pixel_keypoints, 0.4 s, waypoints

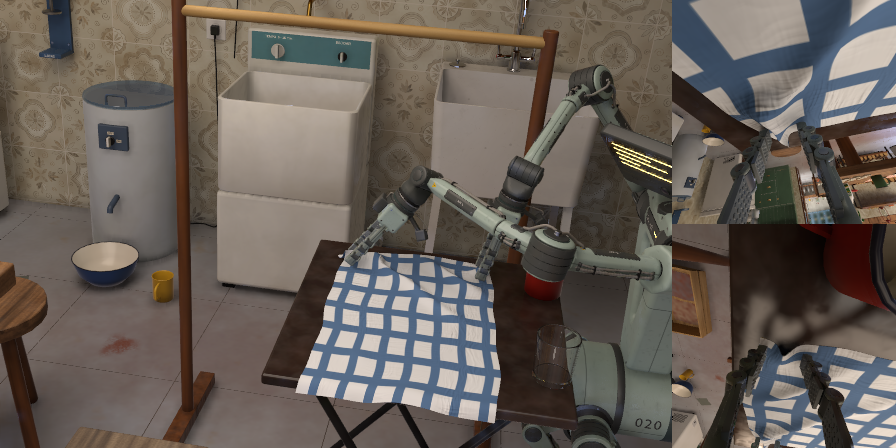R 331 95 1897, -29 84 45, -17 42 -89, 51. L 44 65 1920, -63 66 42, -17 41 -90, 40. Camera 1664, 6 -91 -42

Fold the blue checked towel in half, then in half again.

R664497500644557495644572504 L551492499516549504518538495
